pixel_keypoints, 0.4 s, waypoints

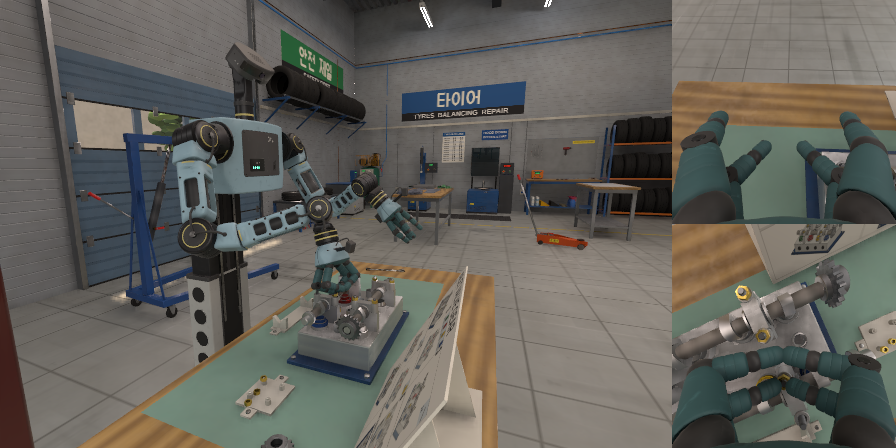R 12 179 834, 24 97 -9, -75 13 -65, 0, tips 19 -7 107, 19 5 106, -19 9 109, -19 -10 109. L 240 32 1080, 66 73 -14, -38 18 -91, 112, tips 19 66 131, 19 -66 131, -19 -22 132, -19 23 131. Base. Camera 463, -1 -99 -17

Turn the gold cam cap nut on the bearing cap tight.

R492536500508605501500609496t500497502i500505502m500500499r500501499 L548473500570520500577508500t500500499i500500500m500500500r500500500 B500500500
